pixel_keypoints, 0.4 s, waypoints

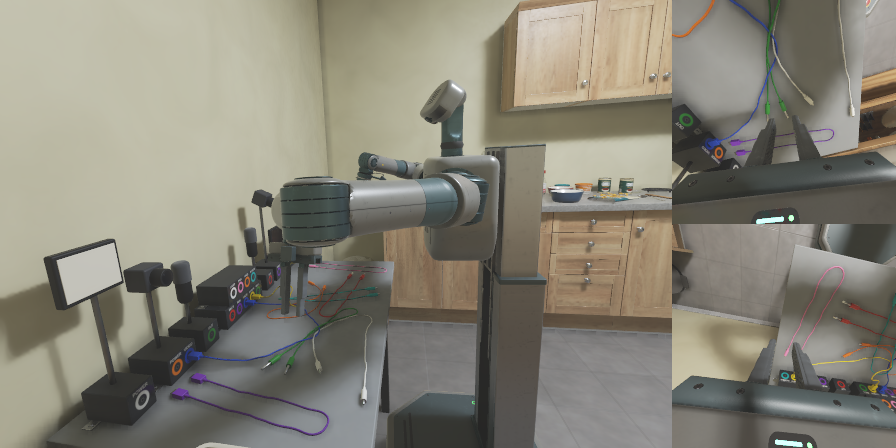R 88 -36 1511, -21 95 24, -17 21 -96, 31. L -108 214 808, -4 100 -6, 93 1 -37, 31. Base. Camera 1301, -6 -98 -20

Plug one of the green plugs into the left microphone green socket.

R524450500 L454624505464697510444697497 B500500500
